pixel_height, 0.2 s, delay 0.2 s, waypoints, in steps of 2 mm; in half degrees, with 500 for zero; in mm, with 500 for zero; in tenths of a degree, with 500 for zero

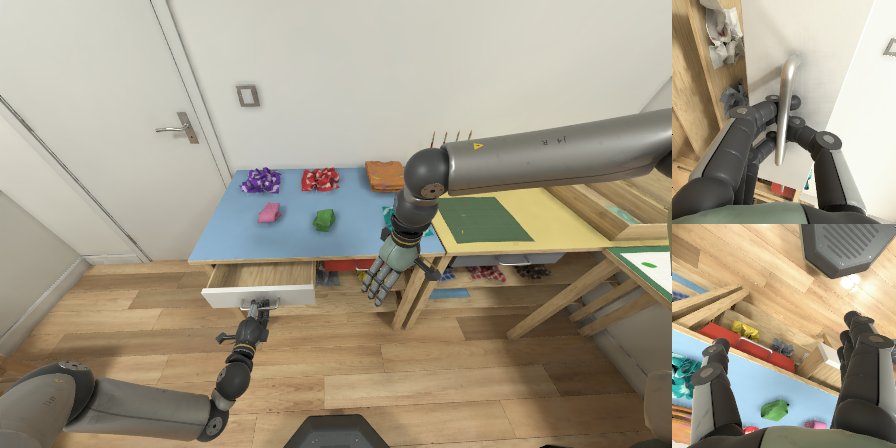R 144 488 318, 0 100 0, -79 0 -61, 126, tips 0 -75 145, 23 74 147, 0 74 147, -23 74 147. L -254 713 361, -2 24 97, -2 -97 24, 0, tips 0 -1 142, 23 8 140, 0 -11 148, -23 7 141. Base. Camera 1413, 0 69 73, 100 0 0

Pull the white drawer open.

R392277462500500500499t500500501i500500501m500499500r500500500 L257312350501500500501t500478484i500502499m500523490r500506497 B500500500
